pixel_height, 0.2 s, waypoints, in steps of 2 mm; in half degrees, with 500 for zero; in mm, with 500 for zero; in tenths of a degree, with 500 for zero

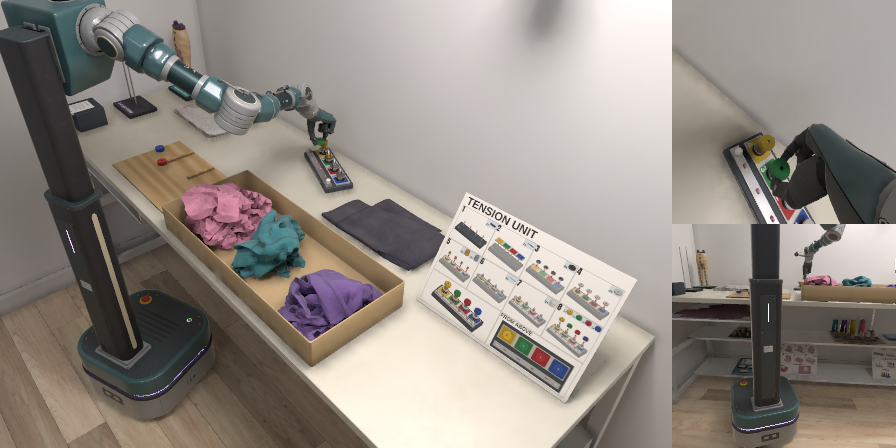R -55 918 1688, -1 100 -1, 69 1 73, 15, tips 15 27 124, 15 68 125, 6 45 62, -10 43 56, -22 41 51. Base. Camera 1827, 0 60 80, 100 0 0

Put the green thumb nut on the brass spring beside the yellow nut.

R326141450500500499485t501516496i503483496m500499501r500500500l501499501 B500500500
